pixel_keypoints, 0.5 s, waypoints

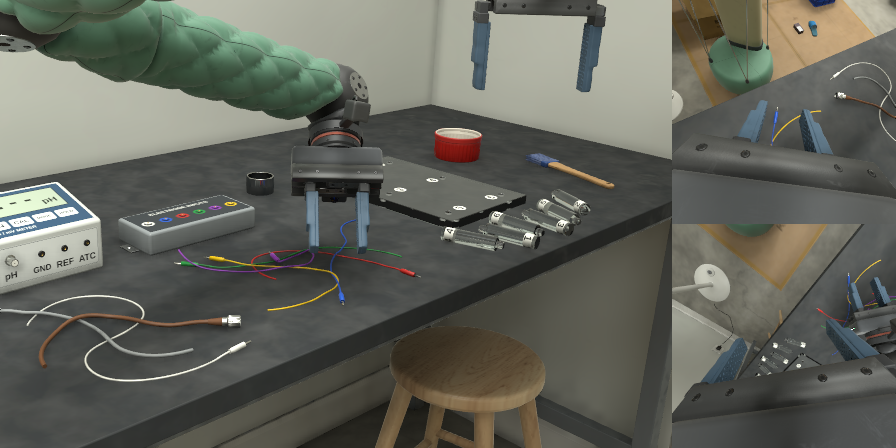R 221 -163 997, -4 94 33, -100 -1 -8, 110. L 2 21 1052, 2 89 -46, -100 -2 -8, 46. Camera 444, 4 -94 -34

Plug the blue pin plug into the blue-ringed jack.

R706128499749284499637280499 L503414503480541503533542503
